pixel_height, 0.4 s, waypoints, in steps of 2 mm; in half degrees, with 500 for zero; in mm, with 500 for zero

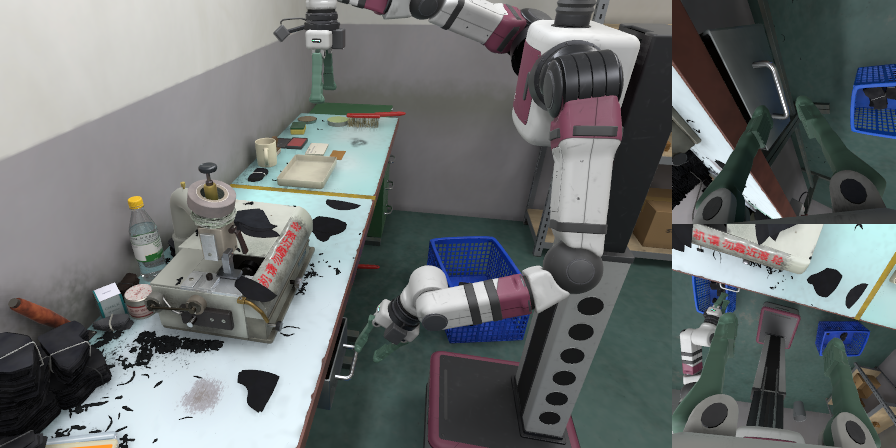R -29 221 945, 0 100 0, 21 0 98, 100. L 64 695 668, -49 86 11, 84 51 -18, 30. Camera 1412, -1 50 86, 100 1 0

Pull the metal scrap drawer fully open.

R322090595 L354364331
